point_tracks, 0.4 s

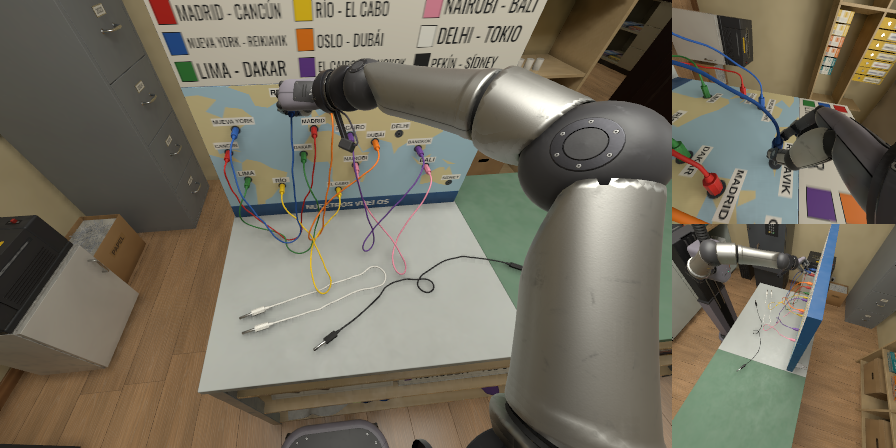R -93 -232 544, -26 -14 96, -96 -9 -27, 3, tips 12 28 105, 13 49 106, 5 38 53, -9 36 47. Base. Head -6 49. Camera 609, 0 -66 -75
0: (296.6, 91.3, 0.429)
1: (295.4, 112.0, 0.547)
2: (284.2, 109.8, 0.541)
3: (0.012, 0.028, 0.105)
4: (0.013, 0.049, 0.106)
5: (0.005, 0.038, 0.053)
6: (-0.009, 0.036, 0.047)
base: (0.000, 0.000, 0.000)
head: (-0.100, 0.850)

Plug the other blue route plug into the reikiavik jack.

0: (296.4, 90.3, 0.430)
1: (294.6, 111.0, 0.548)
2: (284.9, 109.0, 0.542)
3: (0.016, 0.050, 0.096)
4: (0.018, 0.027, 0.096)
5: (0.005, 0.038, 0.052)
